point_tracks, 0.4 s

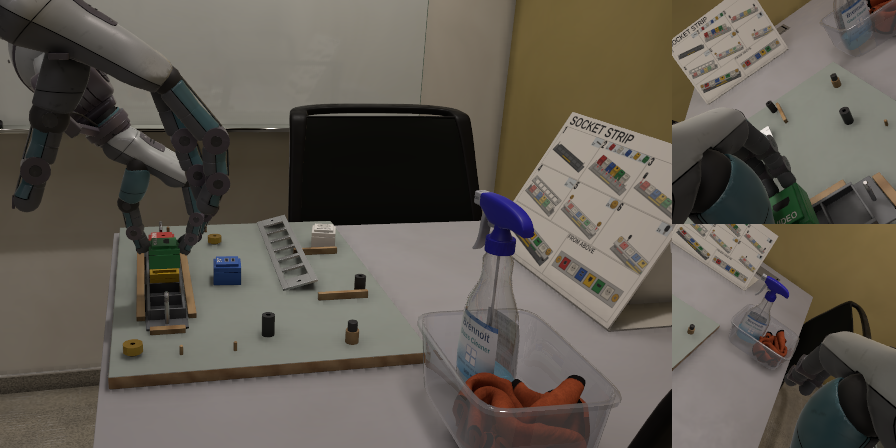R -181 -29 620, -5 95 31, 97 -3 24, 119, tips 21 -14 152, 30 130 154, 6 130 155. L -251 24 1095, -4 95 30, -97 4 -23, 39, tips 21 -27 153, 33 -86 155, 9 -86 154. Base. Camera 487, 5 -95 -31
0: (111.6, 41.1, 0.583)
1: (29.0, 190.4, 0.604)
2: (202.6, 187.2, 0.637)
3: (0.021, -0.014, 0.152)
4: (0.030, 0.130, 0.154)
5: (0.006, 0.130, 0.155)
10: (161.3, 159.3, 1.058)
11: (143.4, 239.9, 1.088)
12: (184.3, 238.3, 1.102)
13: (0.021, -0.027, 0.153)
14: (0.033, -0.086, 0.155)
15: (0.009, -0.086, 0.154)
base: (0.000, 0.000, 0.000)

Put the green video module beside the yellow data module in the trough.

0: (111.4, 41.0, 0.583)
1: (28.8, 190.4, 0.603)
2: (202.5, 187.2, 0.637)
10: (161.3, 173.2, 1.064)
11: (148.0, 252.4, 1.096)
12: (178.3, 251.3, 1.106)
13: (0.022, -0.043, 0.149)
14: (0.032, -0.076, 0.153)
15: (0.009, -0.077, 0.152)
